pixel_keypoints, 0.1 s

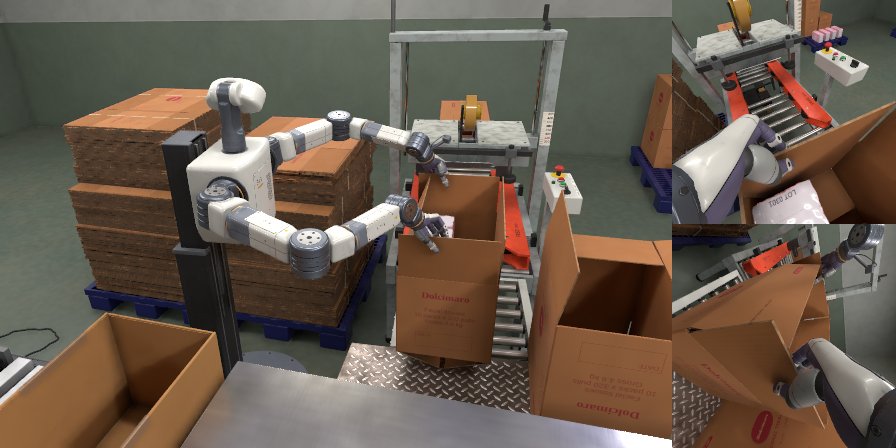R 301 70 1592, 56 79 24, 25 -44 86, 0, tips 16 37 124, 22 50 124, 4 50 126, -14 49 122, -27 49 109. L 425 -153 2023, 44 88 17, -32 33 -89, 0, tips 15 -37 124, 21 -50 126, 4 -51 125, -12 -50 122, -27 -48 109. Base. Camera 1143, -4 -89 -45

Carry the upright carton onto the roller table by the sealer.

R584475519605523519605518519t504542474i497483491m501486492r503489494l501498499 L599388516611431515612429515t507459476i497527485m500504498r501510495l502503499 B500500500
